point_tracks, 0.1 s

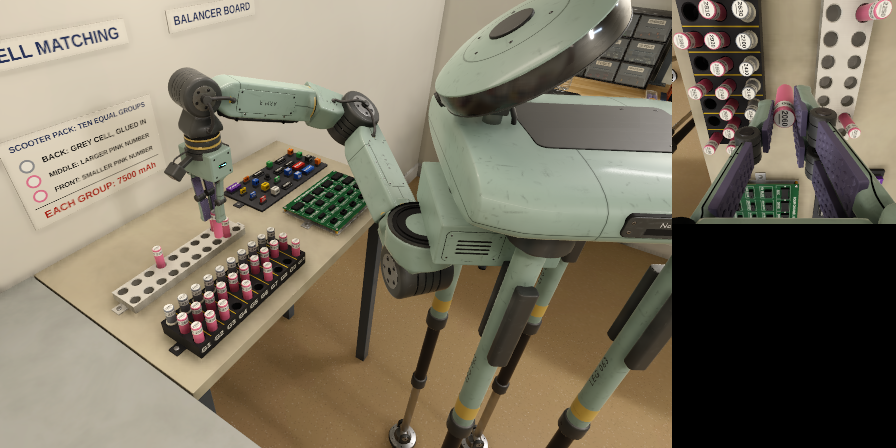R -246 -26 862, -4 80 60, -84 -35 42, 16. Base. Camera 668, 4 -80 -60
0: (205.2, 157.8, 0.789)
1: (220.5, 213.5, 0.854)
2: (207.7, 207.4, 0.869)
base: (0.000, 0.000, 0.000)

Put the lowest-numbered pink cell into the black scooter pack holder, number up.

0: (209.7, 170.7, 0.752)
1: (224.5, 227.6, 0.818)
2: (212.8, 221.9, 0.831)
